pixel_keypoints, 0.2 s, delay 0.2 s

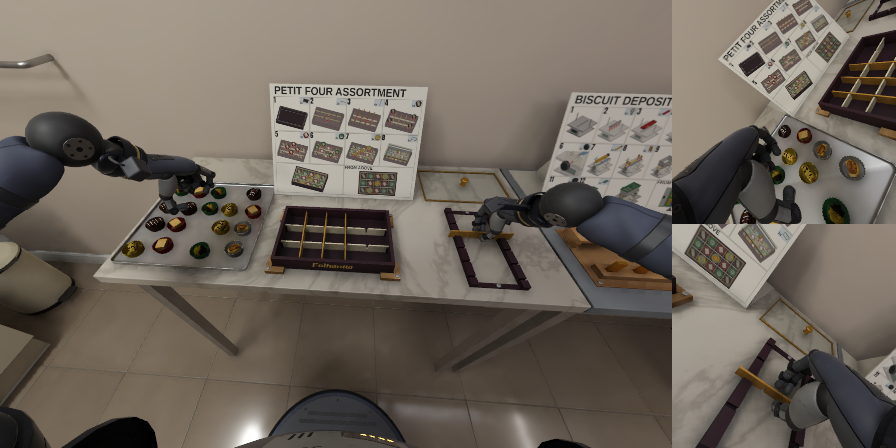R 368 21 597, 0 67 74, 7 -74 67, 14, tips 15 32 124, 24 62 126, 6 61 125, -10 40 66, -21 39 59. L -312 -50 533, 0 67 74, -48 65 -59, 29, tips 16 -16 107, 16 -77 108, 6 -44 74, -10 -40 66, -21 -39 60. Base. Head 2 48. Camera 485, 0 -67 -74

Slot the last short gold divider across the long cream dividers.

R669457500645517505642505495t500504500i500494499m500496500r500500499l500500500 L334395500353474504369457497t500500500i500500500m500500499r500500500l500500500
